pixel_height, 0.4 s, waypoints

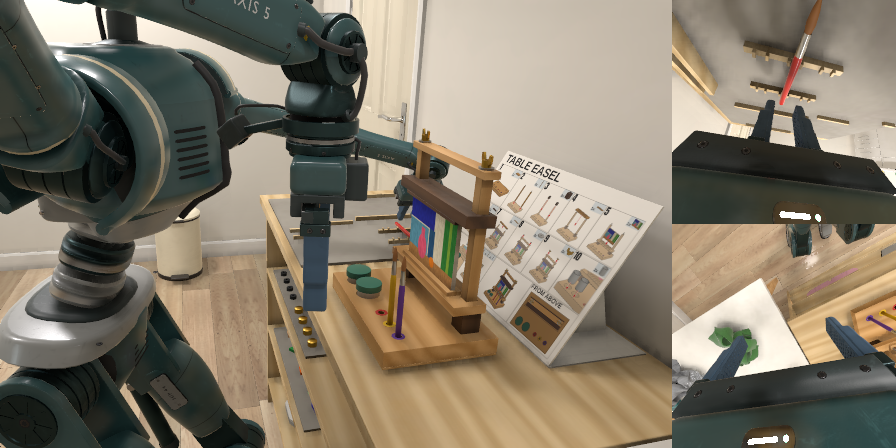R -11 217 483, 0 100 0, 0 0 100, 110. L 197 412 1275, -16 79 59, -97 0 -26, 26. Base. Camera 483, 1 33 94, 100 -4 0

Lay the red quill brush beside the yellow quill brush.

R316269266 L405229028501499500500 B500500500
